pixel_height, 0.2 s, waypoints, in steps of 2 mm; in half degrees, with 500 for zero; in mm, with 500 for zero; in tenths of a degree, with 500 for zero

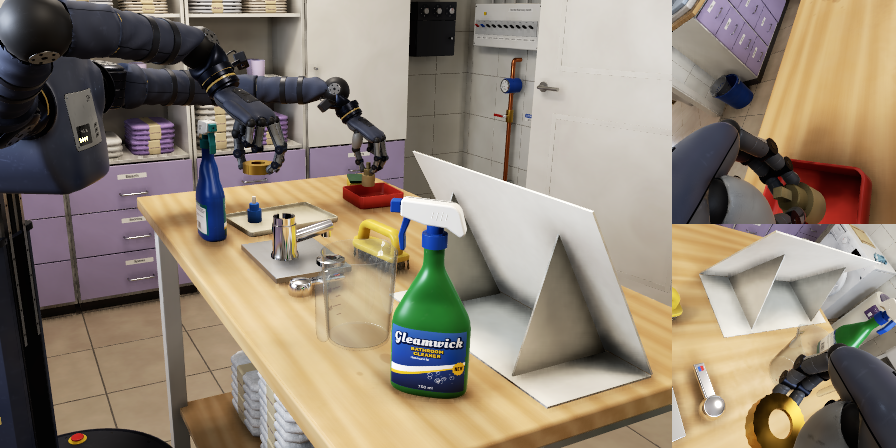R -135 260 1198, 0 100 0, 90 0 -44, 47, tips 15 14 124, 24 76 126, 6 76 125, -10 43 56, -22 42 51. L 85 403 1807, 0 100 0, -89 0 46, 16, tips 15 -31 124, 23 -62 125, 5 -62 125, -10 -42 56, -22 -41 51. Base. Camera 1382, 0 30 96, 100 0 0

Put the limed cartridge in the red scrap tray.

R257162562500500500486t501522496i499488498m500488497r500500500l500500500 L370167487500500500486t502481493i498511496m500509496r500501501l501501501 B500500500
